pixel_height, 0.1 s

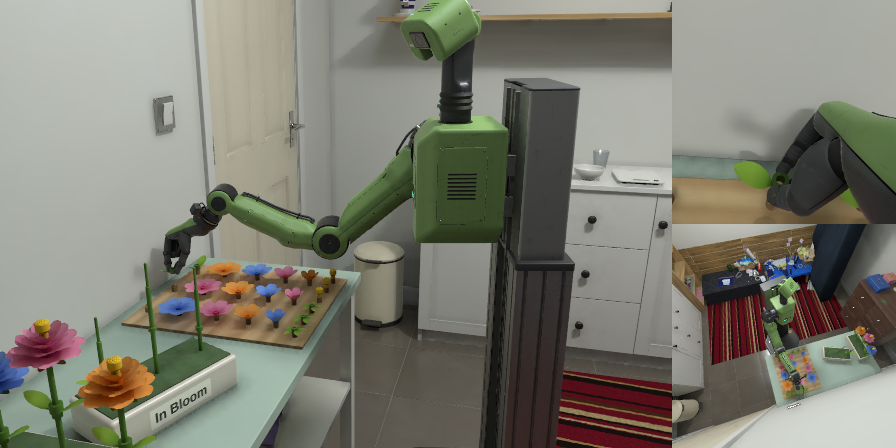R -419 569 1439, -21 93 -31, -82 0 57, 5, tips 15 32 125, 16 59 126, 7 44 67, -10 41 60. Base. Camera 643, 0 30 95, 100 1 0

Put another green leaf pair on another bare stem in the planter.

R172249116500504500495t500506499i501495498m500500499r500500500 B500500500
